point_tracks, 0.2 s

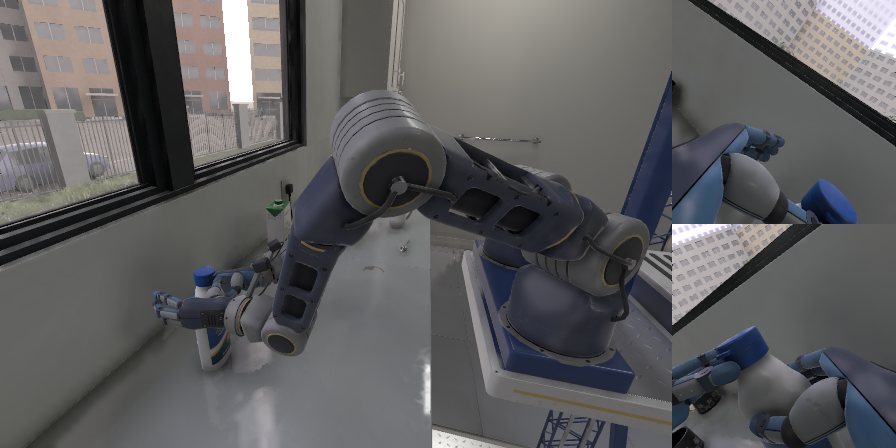R -251 157 658, -25 53 -81, -97 -12 22, 39, tips 15 14 104, 18 65 105, 4 66 105, -10 66 102. L -269 119 602, -59 -26 76, 81 -20 56, 81, tips 12 14 102, 18 -89 104, 3 -89 105, -11 -90 102. Camera 535, 2 -93 -37
0: (238.5, 263.9, 0.755)
1: (222.2, 304.3, 0.652)
2: (196.2, 299.1, 0.664)
3: (0.015, 0.014, 0.104)
4: (0.018, 0.065, 0.105)
5: (0.004, 0.066, 0.105)
6: (-0.010, 0.066, 0.102)
10: (207.2, 320.4, 0.511)
11: (215.4, 280.2, 0.630)
12: (157.2, 297.4, 0.574)
13: (0.012, 0.014, 0.102)
14: (0.018, -0.089, 0.104)
15: (0.003, -0.089, 0.105)
16: (-0.011, -0.090, 0.102)

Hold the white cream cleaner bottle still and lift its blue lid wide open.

0: (239.5, 265.9, 0.757)
1: (220.3, 306.2, 0.655)
2: (200.9, 302.5, 0.665)
3: (0.016, 0.052, 0.090)
4: (0.017, 0.042, 0.099)
5: (0.004, 0.053, 0.101)
6: (-0.010, 0.061, 0.101)
10: (205.8, 316.0, 0.509)
11: (214.1, 276.5, 0.628)
12: (155.6, 293.5, 0.572)
13: (0.013, 0.010, 0.103)
